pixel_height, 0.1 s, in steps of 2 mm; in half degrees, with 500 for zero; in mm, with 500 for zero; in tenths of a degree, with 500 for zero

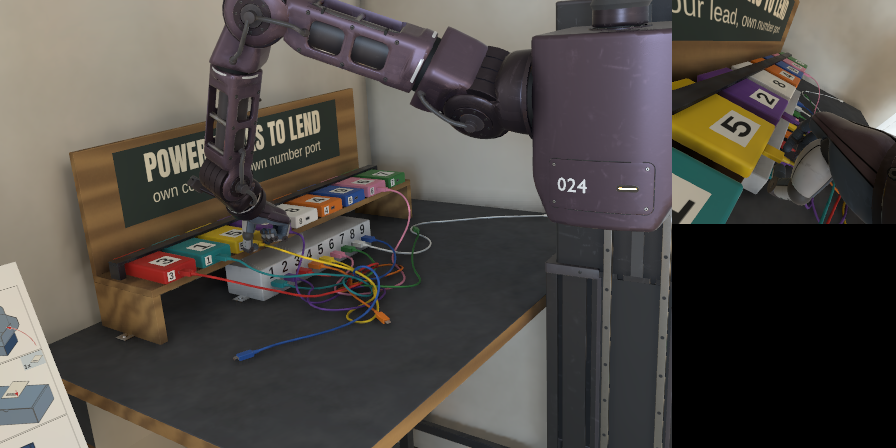R -162 386 1185, -17 96 23, 65 -7 76, 9, tips 14 24 91, 14 55 92, 6 36 61, -8 33 54, -18 33 49. Base. Camera 1322, -2 29 96, 100 9 0

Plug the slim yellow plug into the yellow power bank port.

R262246470500500500503t500497500i500501500m500500502r500500501l500500500 B500500500
